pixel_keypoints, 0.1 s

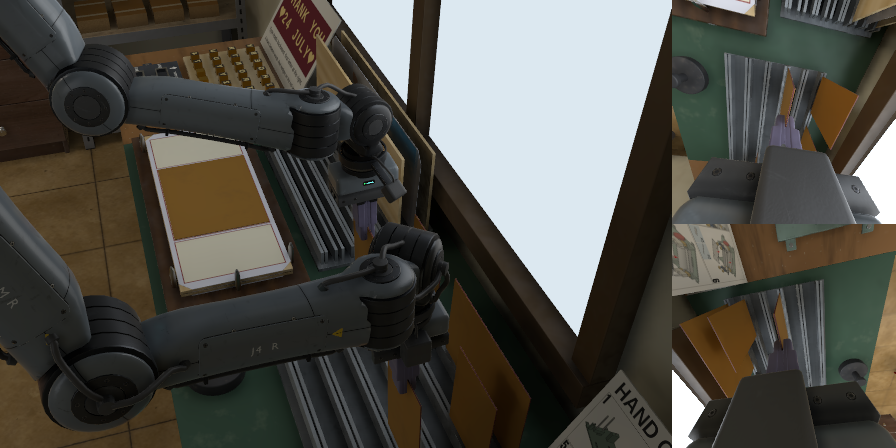R 86 197 1008, 5 76 65, -95 23 -20, 1. L 45 7 1237, 5 76 65, 95 -23 20, 1. Base. Camera 1021, 0 -77 -64

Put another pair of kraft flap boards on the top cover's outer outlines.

R536644489555731491543738493 L497411502514498503505503505 B500500500
